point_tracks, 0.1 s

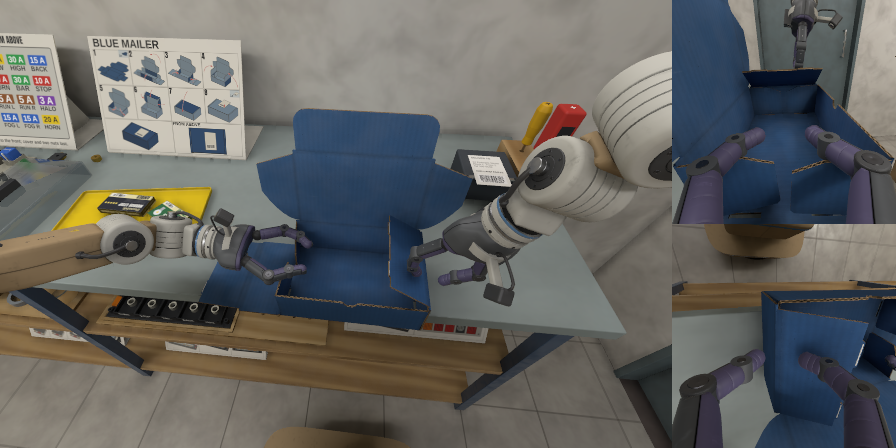R 149 80 461, -30 51 80, -94 -30 -16, 32, tips 0 -27 146, 0 22 145. L -61 55 517, 99 14 -1, -11 73 -67, 38, tips 0 29 146, 0 -26 146. Base. Head 6 47. Camera 1345, 0 -68 -73
0: (483.9, 237.6, 0.365)
1: (444.2, 277.9, 0.466)
2: (415.1, 269.0, 0.457)
3: (0.000, -0.027, 0.146)
4: (0.000, 0.022, 0.145)
10: (233.7, 244.5, 0.519)
11: (297.2, 267.9, 0.498)
12: (303.6, 241.5, 0.537)
13: (0.000, 0.029, 0.146)
14: (0.000, -0.026, 0.146)
base: (0.000, 0.000, 0.000)
head: (0.105, 0.821)

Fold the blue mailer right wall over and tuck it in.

0: (457.1, 241.2, 0.375)
1: (439.3, 281.6, 0.474)
2: (404.0, 275.1, 0.472)
4: (0.000, 0.028, 0.147)
10: (233.5, 247.6, 0.524)
11: (296.1, 271.5, 0.501)
12: (302.9, 243.5, 0.544)
13: (0.000, 0.030, 0.146)
14: (0.000, -0.029, 0.146)
head: (0.107, 0.820)
